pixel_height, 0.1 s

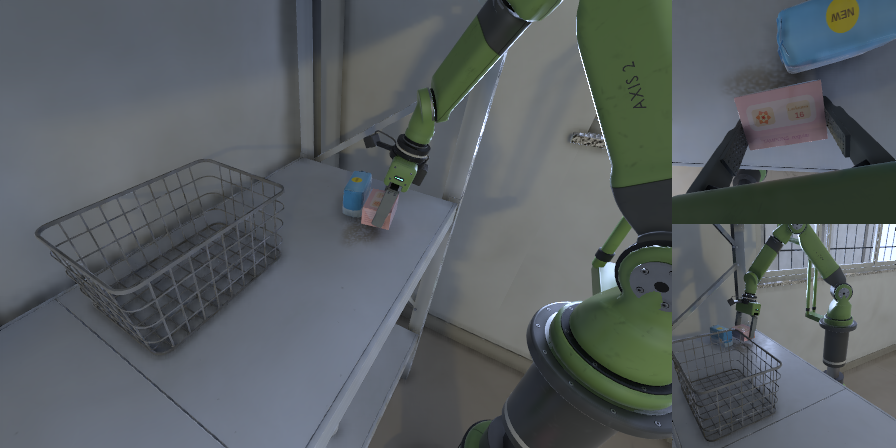R 112 379 581, -24 97 8, 30 -1 95, 86. Camera 427, 2 59 81, 100 -3 0

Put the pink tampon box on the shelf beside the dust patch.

R380212041500500499498
